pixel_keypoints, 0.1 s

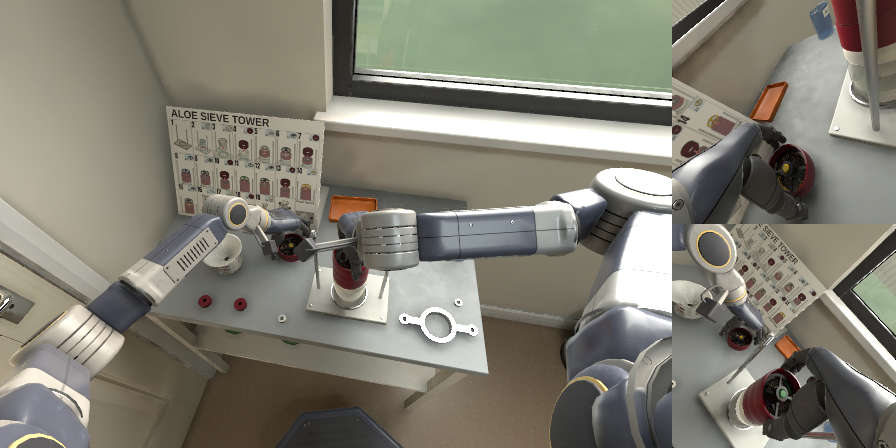R 29 61 588, 0 62 79, -18 -77 61, 70, tips 15 3 125, 24 88 126, 6 88 125, -10 40 64, -21 39 58. L -119 55 785, 0 62 79, -76 51 -40, 90, tips 16 6 124, 24 -99 125, 6 -99 125, -10 -41 59, -22 -40 54. Base. Head -5 52. Camera 683, 0 -62 -79

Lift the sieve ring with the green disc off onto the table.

R517484496518568505510520489t500512500i499495500m500494499r500500497l501500497 L448485498436548496472511500t500501500i500499500m500498500r500500504l501501504 B500500500
